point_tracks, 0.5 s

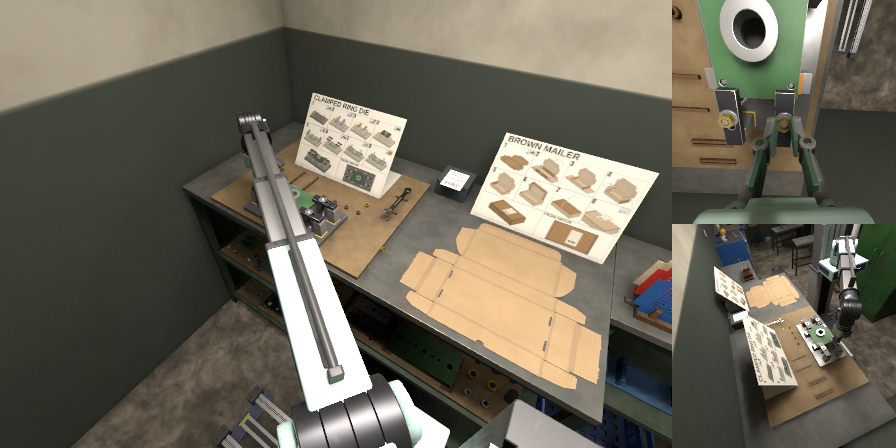R -252 -135 1092, 0 72 70, -49 61 -62, 16. Base. Camera 792, 0 -72 -70
0: (255.9, 153.8, 1.008)
1: (265.2, 181.2, 1.103)
2: (258.5, 186.8, 1.081)
base: (0.000, 0.000, 0.000)

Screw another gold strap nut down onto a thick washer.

0: (255.6, 153.9, 1.007)
1: (265.9, 184.9, 1.088)
2: (257.9, 183.4, 1.094)
